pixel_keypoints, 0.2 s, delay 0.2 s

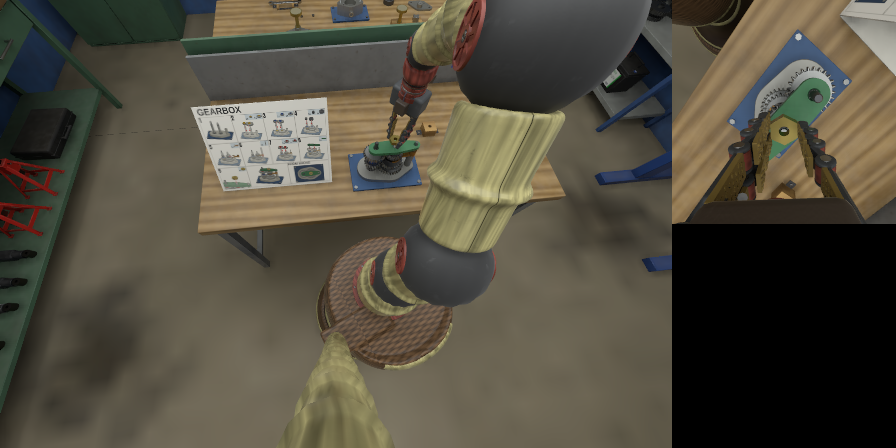R 194 -280 785, 0 35 94, -75 -62 23, 31. Camera 841, 0 -36 -93

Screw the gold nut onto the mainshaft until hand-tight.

R570324511562371514558366505
